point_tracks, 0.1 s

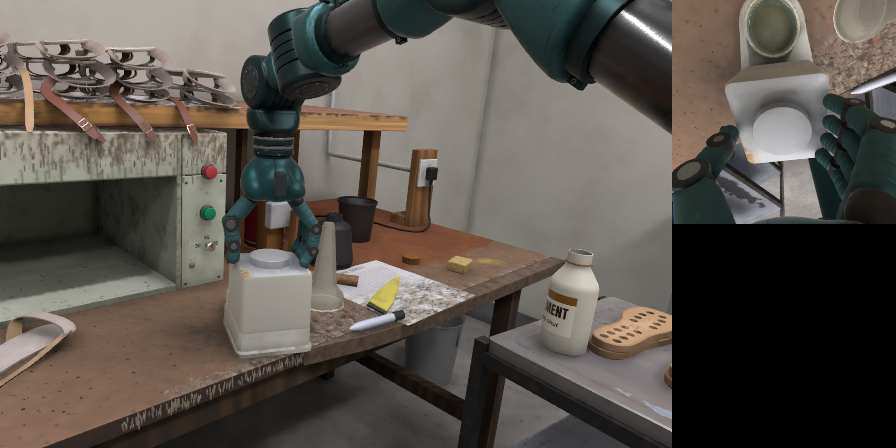R -98 41 787, -5 97 25, 96 -3 29, 88, tips 0 -58 144, 35 45 146, 12 48 146, -12 48 146, -35 44 146. Camera 383, 8 -97 -24
0: (271.8, 172.1, 0.757)
1: (234.9, 251.7, 0.772)
2: (304.9, 248.5, 0.803)
3: (0.000, -0.058, 0.144)
4: (0.035, 0.045, 0.146)
5: (0.012, 0.048, 0.146)
6: (-0.012, 0.048, 0.146)
7: (-0.035, 0.044, 0.146)

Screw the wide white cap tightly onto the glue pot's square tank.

0: (272.1, 166.7, 0.755)
1: (236.7, 246.5, 0.771)
2: (303.8, 243.7, 0.800)
3: (0.000, -0.054, 0.144)
4: (0.035, 0.047, 0.146)
5: (0.012, 0.046, 0.146)
6: (-0.012, 0.046, 0.146)
7: (-0.035, 0.045, 0.146)
